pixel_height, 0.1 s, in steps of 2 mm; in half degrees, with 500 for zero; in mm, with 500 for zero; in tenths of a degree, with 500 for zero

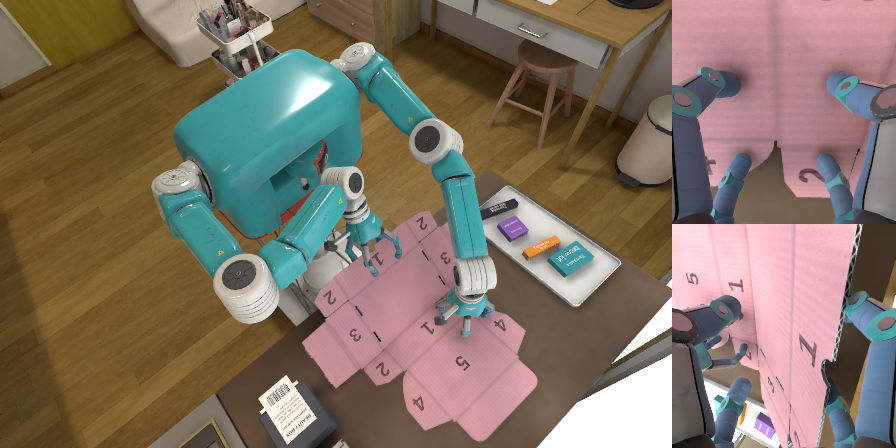R -21 830 453, 27 90 -35, 16 32 93, 81, tips 0 -47 123, 46 0 123, 0 47 123, -47 0 123. L 172 964 359, 1 100 0, -99 1 12, 80, tips 0 47 123, 47 0 123, 0 -47 123, -47 0 123. Base. Camera 1739, -12 82 55, 99 14 0

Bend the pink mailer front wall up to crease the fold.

R382263469497500499497t500500500i497500501m500497501r500500500 L461314380500501500500t500500500i502500501m500500500r505500501 B500500500
